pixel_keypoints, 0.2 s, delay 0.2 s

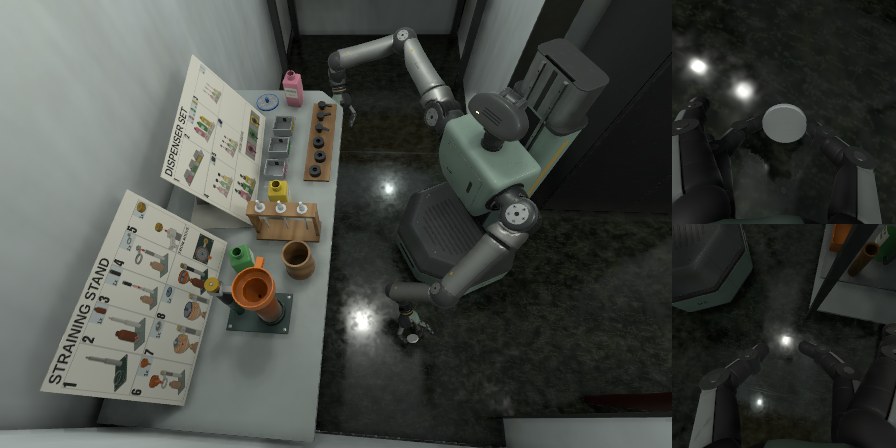R 40 -460 1732, 16 87 48, -98 21 -5, 34, tips 0 -27 145, 23 102 129, 0 25 147, -23 102 129. L 344 510 1671, 26 87 43, -93 35 -14, 47, tips 0 34 145, 23 -87 140, 0 -31 146, -23 -91 139. Base. Camera 1794, -6 -47 -88

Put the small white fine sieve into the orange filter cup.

R504313500514350500501354500t500500500i500499501m500499500r500499501 L572631476572666477582659476t500496499i500500500m500506498r500497498 B500500500
